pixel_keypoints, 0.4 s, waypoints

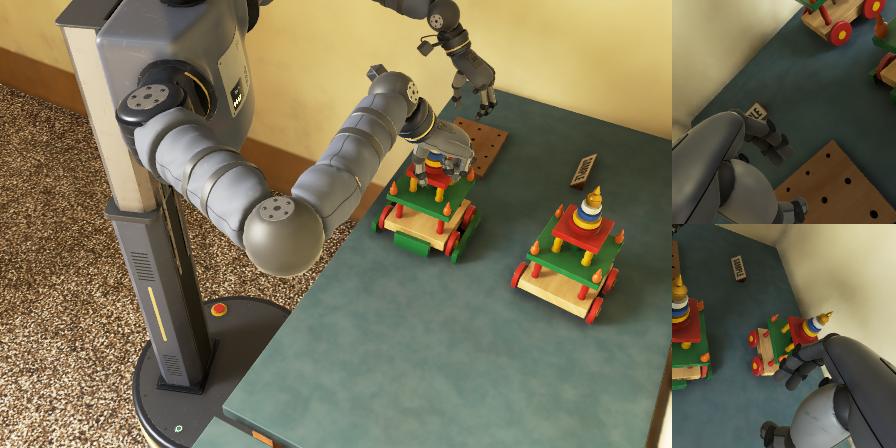R 175 -82 1167, 0 70 71, 94 -24 24, 40, tips 15 19 124, 24 75 125, 6 74 125, -10 40 66, -21 39 59. L 310 -268 1595, 0 70 71, -79 -43 43, 40, tips 15 -19 124, 24 -74 125, 7 -74 125, -10 -40 66, -22 -39 59. Base. Camera 1101, 0 -70 -71

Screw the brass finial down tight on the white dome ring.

done
